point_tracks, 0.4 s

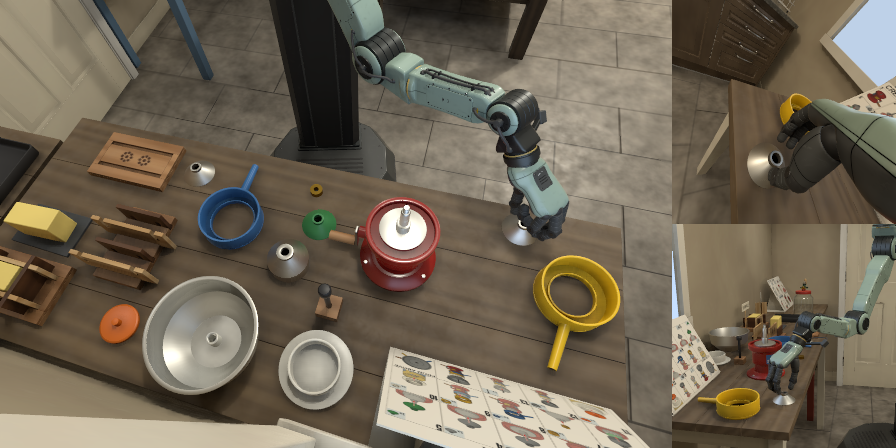R 427 -11 873, 6 53 85, 58 67 -46, 46, tips 20 24 149, 31 88 150, 8 88 149, -14 49 80. Base. Camera 847, -6 -46 -88
0: (549.1, 184.8, 0.771)
1: (515.7, 208.3, 0.888)
2: (539.5, 228.0, 0.858)
3: (0.020, 0.024, 0.149)
4: (0.031, 0.088, 0.150)
5: (0.008, 0.088, 0.149)
6: (-0.014, 0.049, 0.080)
base: (0.000, 0.000, 0.000)

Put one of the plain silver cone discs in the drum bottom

0: (545.6, 188.5, 0.785)
1: (513.2, 211.3, 0.901)
2: (536.6, 230.8, 0.871)
3: (0.020, 0.024, 0.148)
